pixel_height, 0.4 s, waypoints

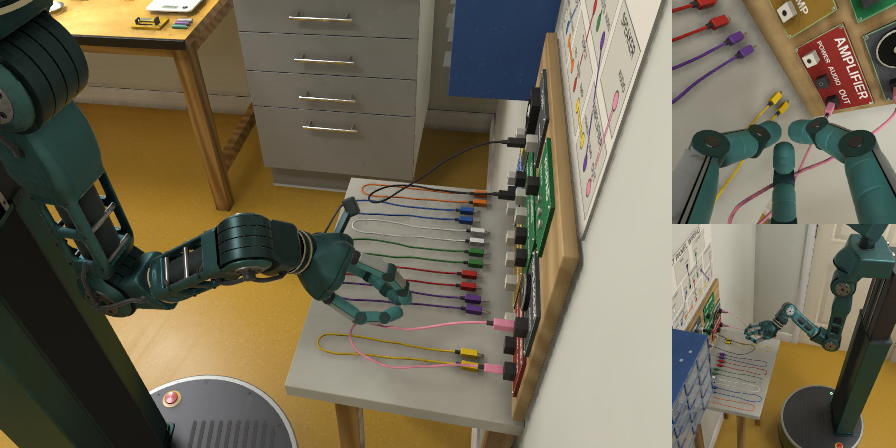R 45 647 508, 83 53 -18, 6 -41 -91, 9, tips 0 -12 152, 11 7 152, -11 7 153. Camera 746, -4 69 72, 100 6 0

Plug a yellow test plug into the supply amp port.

R421326055499500500493t500503499i496497498m505497498
